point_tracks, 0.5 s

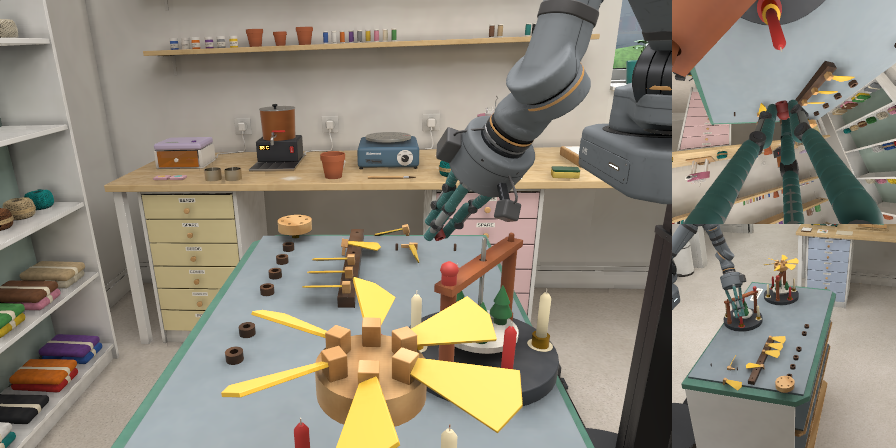R 164 6 819, -29 59 76, -61 50 -62, 21. Base. Camera 1256, -4 -94 -33
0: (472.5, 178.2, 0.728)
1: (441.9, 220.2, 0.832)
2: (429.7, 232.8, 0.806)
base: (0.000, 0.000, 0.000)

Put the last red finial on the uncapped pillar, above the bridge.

0: (540.8, 184.2, 0.651)
1: (476.0, 198.6, 0.758)
2: (469.5, 206.8, 0.748)
